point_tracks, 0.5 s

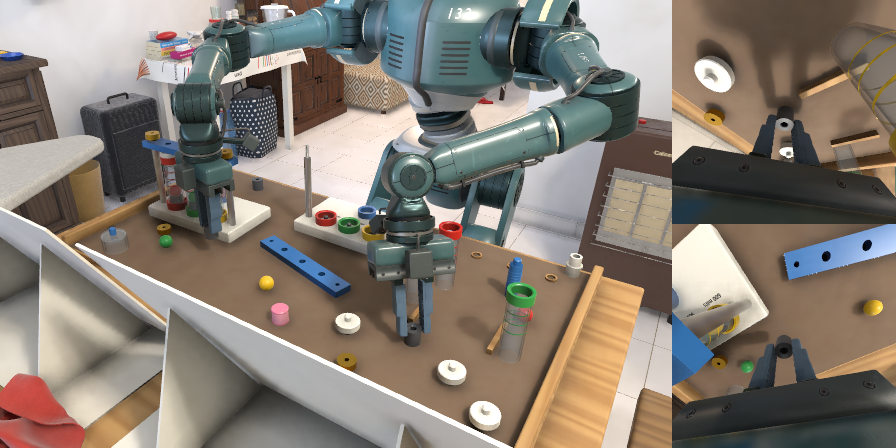R -218 -3 932, 0 88 48, 66 36 -66, 23. L 108 141 752, 6 99 15, 98 -9 17, 23. Base. Camera 526, 0 -88 -48
0: (201.4, 156.2, 0.875)
1: (203.2, 216.8, 0.946)
2: (215.6, 225.7, 0.918)
10: (408.8, 239.3, 0.733)
11: (427.1, 321.8, 0.755)
12: (397.6, 325.5, 0.748)
base: (0.000, 0.000, 0.000)

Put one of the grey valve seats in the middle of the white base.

0: (232.7, 114.0, 0.831)
1: (235.7, 182.9, 0.895)
2: (242.4, 186.9, 0.882)
10: (408.9, 239.1, 0.733)
11: (419.3, 322.6, 0.753)
12: (405.6, 324.3, 0.750)
